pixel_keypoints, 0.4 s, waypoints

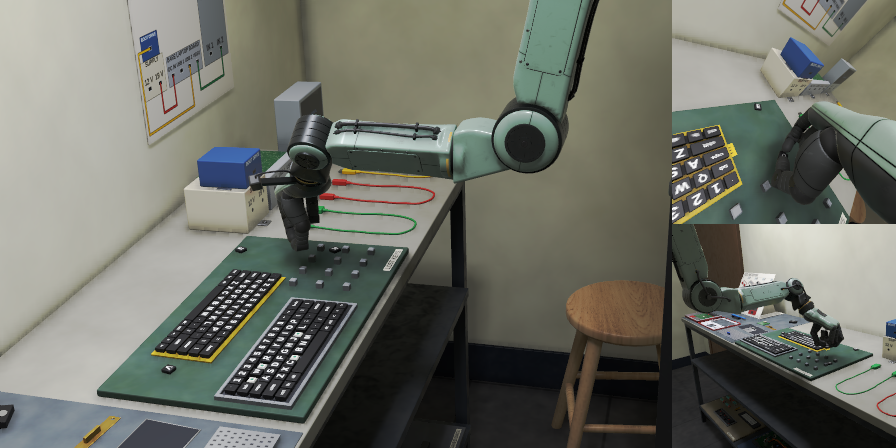R -69 39 1817, 7 92 39, -24 -37 90, 2, tips 23 40 129, 24 70 131, 8 53 76, -13 50 69. Camera 782, -7 -92 -39

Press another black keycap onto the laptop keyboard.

R441473432450576435445571432t501506497i501495498m500500499r500502499
